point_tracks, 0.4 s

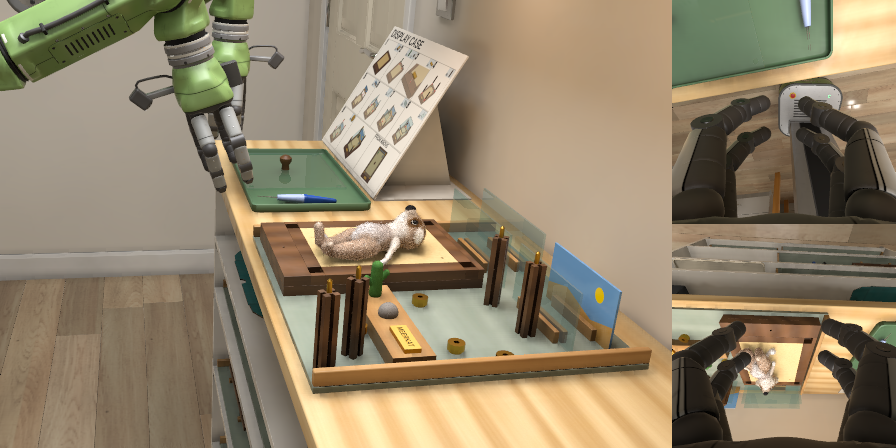R -148 -76 1088, 23 88 42, -30 -34 89, 74, tips 18 -45 147, 18 45 147, -18 45 146, -18 -45 147. L -187 -164 1378, -9 94 34, 3 34 -94, 27, tips 18 21 146, 18 -22 147, -18 -22 147, -18 22 147. Base. Camera 455, 7 -94 -34
0: (198.8, 81.7, 1.038)
1: (232.1, 176.6, 1.046)
2: (219.4, 156.9, 1.130)
3: (0.018, -0.045, 0.147)
4: (0.018, 0.045, 0.147)
5: (-0.018, 0.045, 0.146)
6: (-0.018, -0.045, 0.147)
10: (228.3, 56.6, 1.337)
11: (224.1, 130.5, 1.356)
12: (226.7, 124.2, 1.400)
13: (0.018, 0.021, 0.146)
14: (0.018, -0.022, 0.147)
15: (-0.018, -0.022, 0.147)
16: (-0.018, 0.022, 0.147)
base: (0.000, 0.000, 0.000)

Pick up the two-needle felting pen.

0: (202.3, 84.0, 1.036)
1: (235.3, 179.2, 1.044)
2: (222.3, 159.1, 1.128)
3: (0.018, -0.046, 0.146)
5: (-0.018, 0.045, 0.147)
10: (230.9, 57.7, 1.335)
11: (226.2, 131.7, 1.354)
12: (228.7, 125.3, 1.397)
13: (0.018, 0.021, 0.147)
base: (0.094, -0.057, 0.104)
